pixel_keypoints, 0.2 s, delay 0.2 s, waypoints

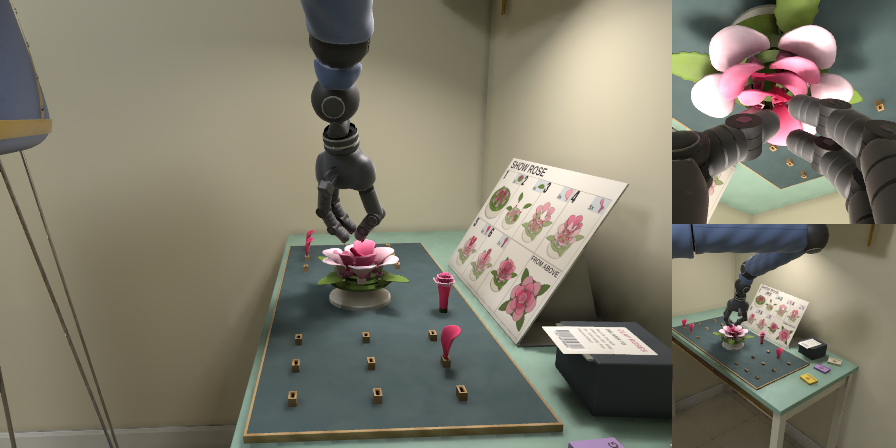R 33 11 878, 13 79 59, -86 -20 46, 5, tips 0 -15 177, 15 13 178, -15 13 178. Base. Camera 1174, -2 -97 -23

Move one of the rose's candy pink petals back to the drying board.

R518432488524510502508506495t500500500i500500500m500500500 B500500500
